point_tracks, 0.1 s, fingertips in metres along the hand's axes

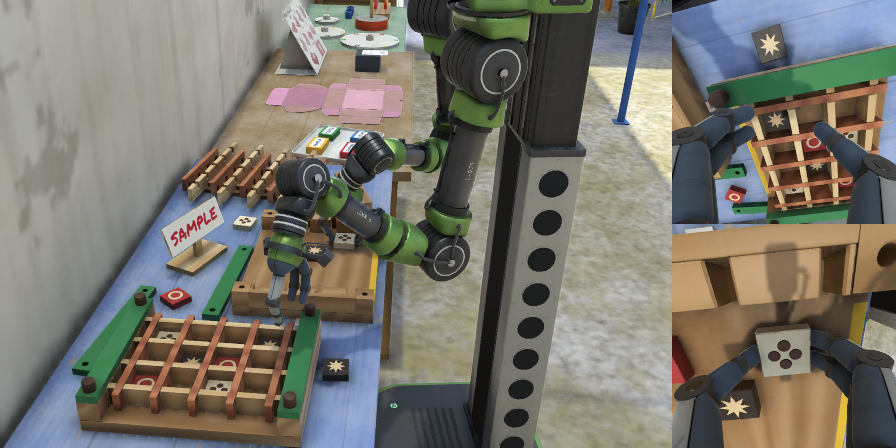R 21 34 1796, 2 88 47, 100 3 -9, 43, tips 0 -29 144, 12 30 146, -12 30 147. L -87 149 1340, -1 88 47, -38 43 -82, 59, tips 0 39 145, 12 -38 146, -12 -38 146. Base. Camera 914, 1 -88 -47
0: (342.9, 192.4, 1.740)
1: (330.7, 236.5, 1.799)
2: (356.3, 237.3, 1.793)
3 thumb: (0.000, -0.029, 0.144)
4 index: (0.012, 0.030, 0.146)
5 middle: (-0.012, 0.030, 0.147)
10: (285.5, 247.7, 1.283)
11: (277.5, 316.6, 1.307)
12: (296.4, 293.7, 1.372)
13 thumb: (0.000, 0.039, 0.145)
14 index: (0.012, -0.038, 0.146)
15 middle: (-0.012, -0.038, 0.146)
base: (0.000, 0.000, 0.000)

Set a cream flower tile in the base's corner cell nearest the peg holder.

0: (343.0, 193.0, 1.741)
1: (333.7, 237.1, 1.799)
2: (353.3, 237.8, 1.795)
3 thumb: (0.000, -0.005, 0.136)
4 index: (0.012, 0.008, 0.140)
5 middle: (-0.012, 0.008, 0.141)
10: (285.5, 247.8, 1.283)
11: (277.5, 316.7, 1.307)
12: (296.5, 293.7, 1.372)
14 index: (0.012, -0.038, 0.147)
15 middle: (-0.012, -0.038, 0.147)
